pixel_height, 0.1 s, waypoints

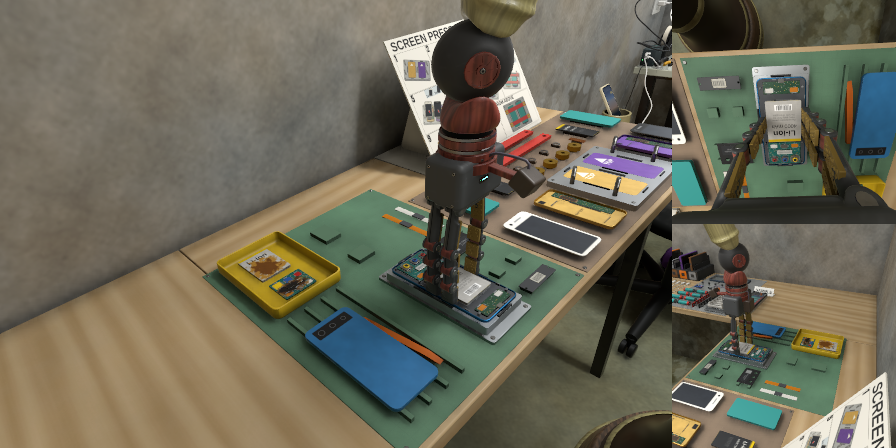R 131 393 492, 0 100 0, -75 0 -67, 55. Camera 437, -5 52 85, 100 9 0

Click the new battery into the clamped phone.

R456272042500500500510
